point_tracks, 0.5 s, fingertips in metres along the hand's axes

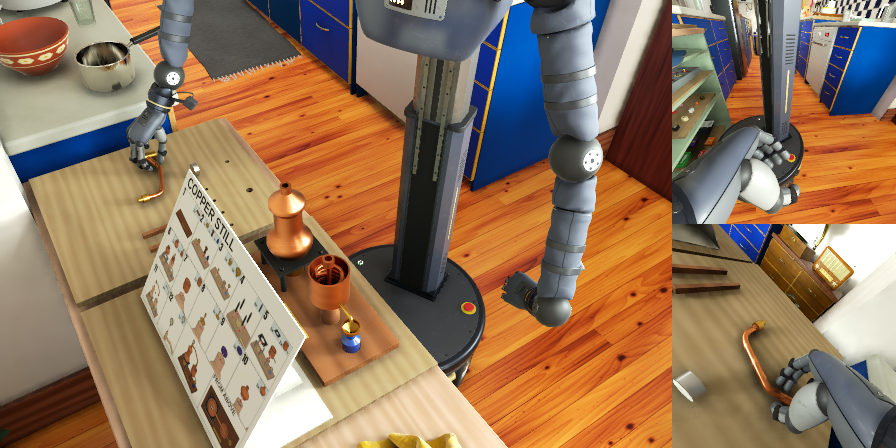R -461 -158 1496, 0 72 70, -68 51 -53, 23, tips 15 29 124, 23 68 125, 6 66 125, -10 40 66, -21 39 60. L 470 163 1415, 48 29 83, 65 52 -56, 37, tips 15 -21 124, 21 -72 126, 4 -73 125, -13 -73 121, -28 -75 109. Base. Camera 1758, 0 -72 -70
0: (142.2, 121.0, 1.412)
1: (160.2, 156.9, 1.507)
2: (145.9, 164.7, 1.484)
3 thumb: (0.015, 0.029, 0.124)
4 index: (0.023, 0.068, 0.125)
5 middle: (0.006, 0.066, 0.125)
6 ring: (-0.010, 0.040, 0.066)
7 little: (-0.021, 0.039, 0.060)
10: (520.5, 280.5, 1.315)
11: (541.4, 297.9, 1.399)
12: (521.5, 284.0, 1.431)
13 thumb: (0.015, -0.021, 0.124)
14 index: (0.021, -0.072, 0.126)
15 middle: (0.004, -0.073, 0.125)
16 ring: (-0.013, -0.073, 0.121)
17 little: (-0.028, -0.075, 0.109)
base: (0.000, 0.000, 0.000)

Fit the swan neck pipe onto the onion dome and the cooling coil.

0: (142.2, 121.1, 1.412)
1: (158.6, 157.9, 1.505)
2: (147.5, 163.9, 1.487)
3 thumb: (0.015, 0.033, 0.124)
4 index: (0.023, 0.060, 0.126)
5 middle: (0.006, 0.061, 0.126)
10: (520.4, 280.4, 1.315)
11: (541.4, 297.9, 1.399)
12: (521.4, 284.0, 1.431)
13 thumb: (0.015, -0.020, 0.124)
14 index: (0.021, -0.073, 0.125)
